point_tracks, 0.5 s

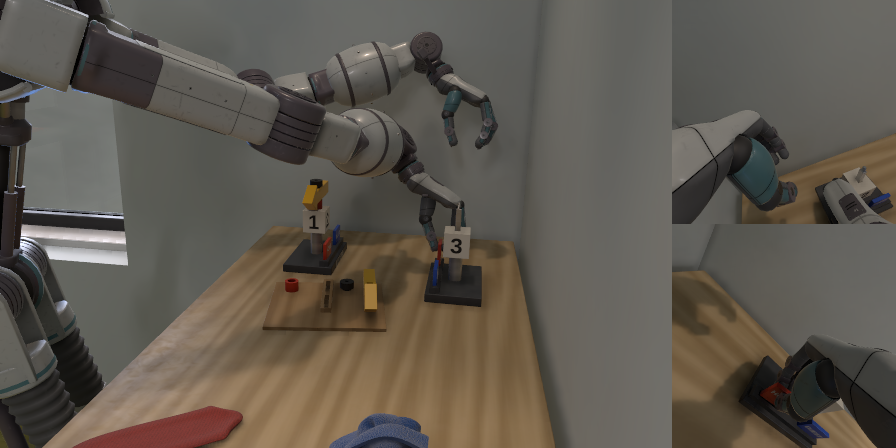R 245 47 1473, -4 100 2, 98 4 -22, 3, tips 21 46 153, 34 69 155, 8 70 154. L 316 -205 1520, -8 99 -8, -98 -6 20, 41, tips 21 -28 153, 30 -88 154, 6 -89 154. Base. Camera 549, 0 -96 -29
0: (441.6, 191.9, 1.471)
1: (434.5, 242.8, 1.476)
2: (444.4, 243.3, 1.471)
3: (0.021, 0.046, 0.153)
4: (0.034, 0.069, 0.155)
5: (0.008, 0.070, 0.154)
10: (468.8, 89.9, 1.530)
11: (452.9, 137.9, 1.526)
12: (478.4, 138.8, 1.514)
13: (0.021, -0.028, 0.153)
14: (0.030, -0.088, 0.154)
15: (0.006, -0.089, 0.154)
base: (0.000, 0.000, 0.000)

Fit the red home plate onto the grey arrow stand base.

0: (440.1, 193.2, 1.473)
1: (434.0, 244.1, 1.476)
2: (442.6, 244.5, 1.472)
3: (0.024, 0.062, 0.148)
4: (0.032, 0.061, 0.152)
5: (0.008, 0.063, 0.151)
10: (469.0, 89.7, 1.529)
11: (453.0, 137.8, 1.525)
12: (478.6, 138.7, 1.513)
13: (0.022, -0.028, 0.153)
